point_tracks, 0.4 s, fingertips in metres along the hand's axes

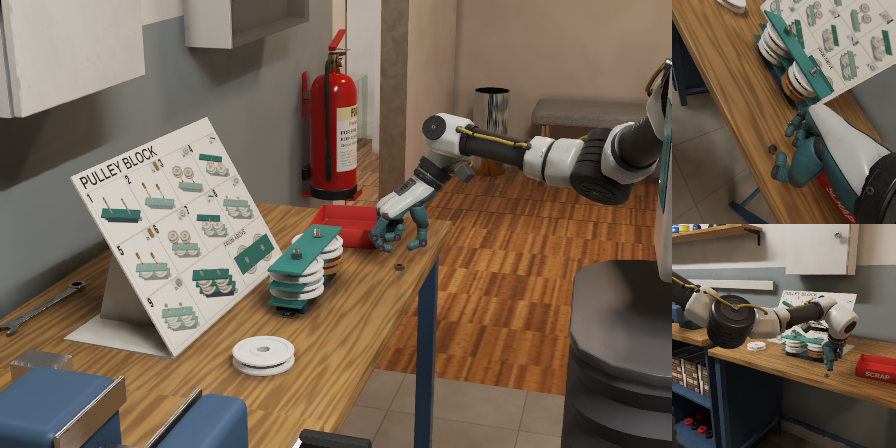R 115 53 1696, 0 94 33, -97 8 -24, 15, tips 17 26 107, 17 68 108, 6 43 74, -10 40 66, -21 39 59. Base. Camera 1485, 0 -95 -33
0: (399.7, 189.0, 1.657)
1: (407.2, 251.0, 1.701)
2: (389.2, 252.8, 1.692)
3 thumb: (0.017, 0.026, 0.107)
4 index: (0.017, 0.068, 0.108)
5 middle: (0.006, 0.043, 0.074)
6 ring: (-0.010, 0.040, 0.066)
7 little: (-0.021, 0.039, 0.059)
base: (0.000, 0.000, 0.000)

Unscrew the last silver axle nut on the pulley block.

0: (394.8, 178.4, 1.643)
1: (402.6, 241.2, 1.686)
2: (384.2, 242.9, 1.678)
4 index: (0.017, 0.068, 0.107)
5 middle: (0.006, 0.043, 0.073)
6 ring: (-0.010, 0.040, 0.065)
